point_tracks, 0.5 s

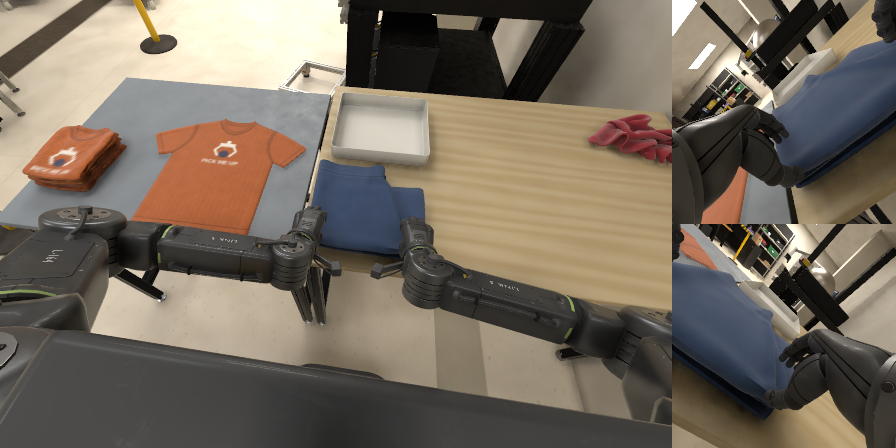R 157 38 648, 5 23 97, 14 -96 22, 43, tips 13 12 104, 18 68 106, 3 67 105, -10 68 102, -23 69 92. L -39 16 663, 6 23 97, -17 96 -22, 44, tips 13 -11 104, 18 -67 105, 3 -68 105, -11 -68 102, -23 -69 92. Base. Head 8 58. Camera 651, 0 -53 -85
0: (414.4, 228.0, 0.531)
1: (401.5, 252.7, 0.641)
2: (403.9, 226.1, 0.655)
3: (0.013, 0.012, 0.104)
4: (0.018, 0.068, 0.106)
5: (0.003, 0.067, 0.105)
6: (-0.010, 0.068, 0.102)
7: (-0.023, 0.069, 0.092)
10: (311.2, 217.1, 0.546)
11: (315.9, 243.1, 0.656)
12: (320.9, 217.1, 0.670)
13: (0.013, -0.011, 0.104)
14: (0.018, -0.067, 0.105)
15: (0.003, -0.068, 0.105)
16: (-0.011, -0.068, 0.102)
17: (-0.023, -0.069, 0.092)
base: (0.000, 0.000, 0.000)
head: (0.141, 1.013)

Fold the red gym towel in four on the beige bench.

0: (417.9, 212.2, 0.507)
1: (403.7, 242.9, 0.614)
2: (405.7, 215.7, 0.631)
7: (-0.024, 0.068, 0.092)
10: (311.3, 200.7, 0.522)
11: (315.5, 233.4, 0.628)
12: (320.9, 206.8, 0.646)
13: (0.013, -0.011, 0.105)
14: (0.018, -0.068, 0.105)
15: (0.003, -0.067, 0.105)
head: (0.144, 1.012)
